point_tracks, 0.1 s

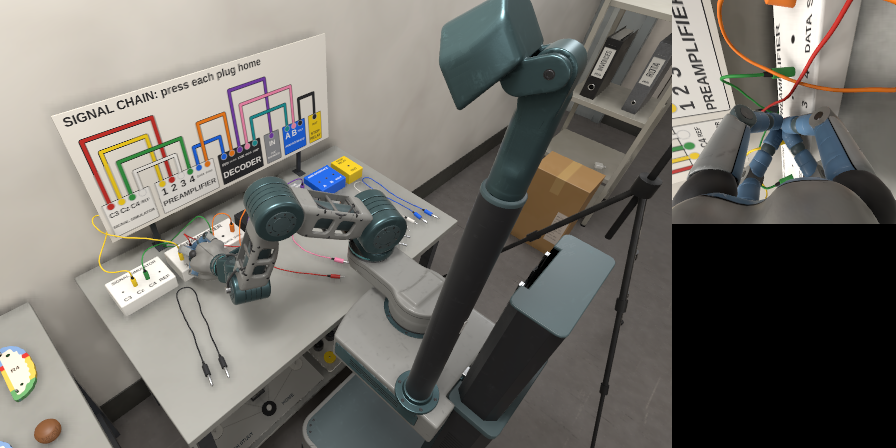R -398 77 1176, -66 -16 73, -34 93 -10, 4, tips 0 -14 155, 8 0 152, 0 9 152, -13 0 154. Base. Camera 965, 6 -72 -70
0: (212.4, 260.1, 1.088)
1: (194.9, 246.4, 1.178)
2: (191.7, 254.3, 1.175)
3: (0.000, -0.014, 0.155)
4: (0.008, 0.000, 0.152)
5: (0.000, 0.009, 0.152)
6: (-0.013, 0.000, 0.154)
base: (0.000, 0.000, 0.000)

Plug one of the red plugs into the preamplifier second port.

0: (212.9, 261.5, 1.092)
1: (195.3, 248.7, 1.181)
2: (192.7, 255.4, 1.179)
3: (0.000, -0.004, 0.149)
4: (-0.004, 0.000, 0.144)
5: (0.000, -0.004, 0.144)
6: (0.004, 0.000, 0.143)
